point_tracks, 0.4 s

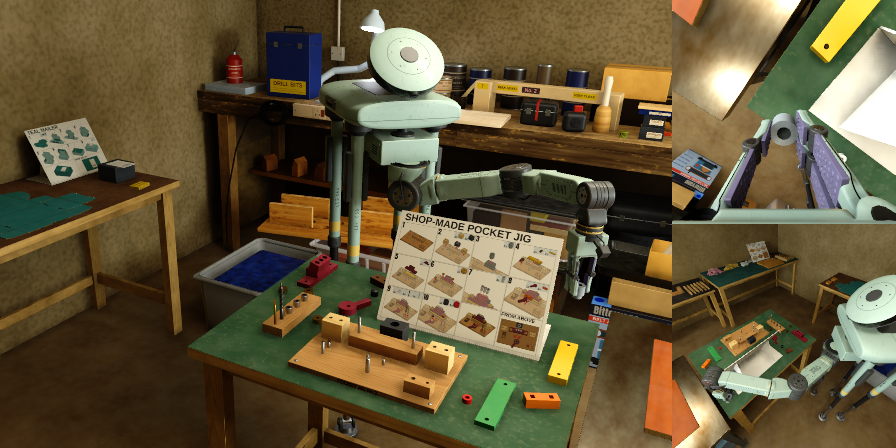R 627 158 1636, -2 93 36, -98 4 -17, 29. Base. Camera 1691, 2 -93 -36
0: (585.8, 241.4, 1.593)
1: (586.8, 283.8, 1.640)
2: (569.5, 284.8, 1.631)
base: (0.000, 0.000, 0.000)

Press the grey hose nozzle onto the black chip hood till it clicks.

0: (585.6, 241.3, 1.593)
1: (581.6, 283.9, 1.638)
2: (574.3, 284.4, 1.634)
base: (-0.011, -0.010, 0.040)
